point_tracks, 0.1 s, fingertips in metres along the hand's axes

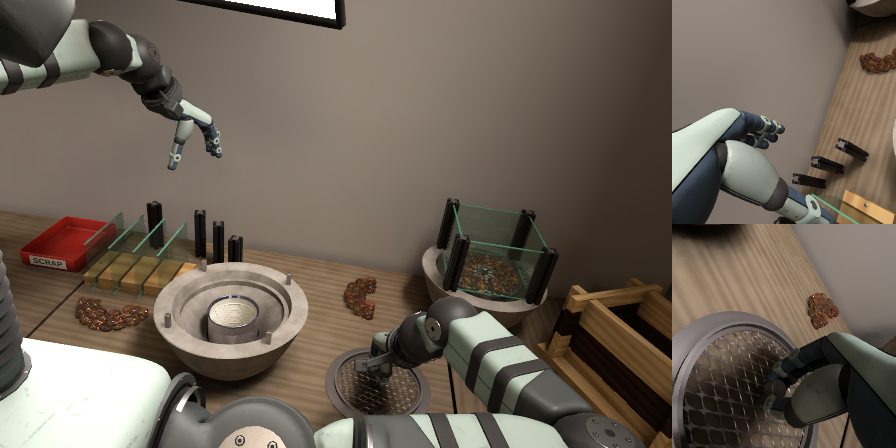R 76 266 835, -11 87 47, -15 -48 86, 10, tips 12 25 104, 20 47 106, 5 48 105, -8 34 50. L -251 -118 855, -12 87 48, -58 33 -74, 81, tips 13 10 103, 18 -89 104, 3 -89 105, -11 -90 102. Base. Camera 1490, 11 -87 -47
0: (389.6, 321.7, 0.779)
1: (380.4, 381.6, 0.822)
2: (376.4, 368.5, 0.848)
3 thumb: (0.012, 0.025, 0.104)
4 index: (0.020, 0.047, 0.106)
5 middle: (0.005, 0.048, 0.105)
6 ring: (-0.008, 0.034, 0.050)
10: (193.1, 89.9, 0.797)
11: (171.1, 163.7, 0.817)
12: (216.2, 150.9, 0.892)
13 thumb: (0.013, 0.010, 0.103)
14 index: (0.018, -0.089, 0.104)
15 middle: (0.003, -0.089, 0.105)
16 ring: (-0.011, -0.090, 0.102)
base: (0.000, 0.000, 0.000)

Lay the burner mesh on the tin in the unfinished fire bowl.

0: (389.1, 321.6, 0.779)
1: (379.2, 379.3, 0.827)
2: (376.6, 370.6, 0.844)
3 thumb: (0.015, 0.043, 0.098)
4 index: (0.018, 0.036, 0.102)
5 middle: (0.005, 0.041, 0.102)
6 ring: (-0.008, 0.035, 0.048)
10: (193.1, 89.8, 0.797)
11: (171.1, 163.7, 0.817)
12: (216.2, 150.9, 0.892)
